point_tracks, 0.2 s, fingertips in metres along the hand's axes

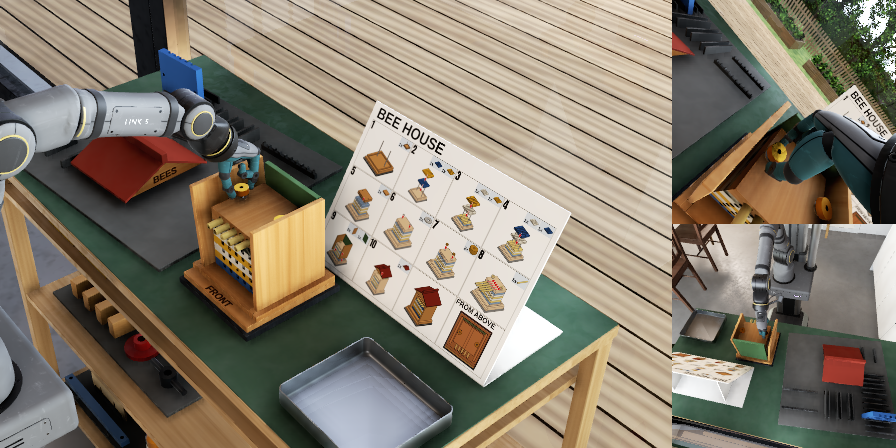R -158 -60 1658, -3 80 60, 71 -41 58, 16, tips 13 20 104, 12 59 105, 6 38 53. Base. Camera 1131, 1 -80 -60
0: (237.8, 124.8, 1.587)
1: (231.8, 191.2, 1.648)
2: (248.2, 182.9, 1.669)
3 thumb: (0.013, 0.020, 0.104)
4 index: (0.012, 0.059, 0.105)
5 middle: (0.006, 0.038, 0.053)
base: (0.000, 0.000, 0.000)

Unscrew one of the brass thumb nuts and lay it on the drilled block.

0: (237.6, 124.3, 1.586)
1: (229.4, 187.7, 1.655)
2: (251.3, 184.7, 1.663)
3 thumb: (0.013, 0.019, 0.104)
5 middle: (0.006, 0.037, 0.059)
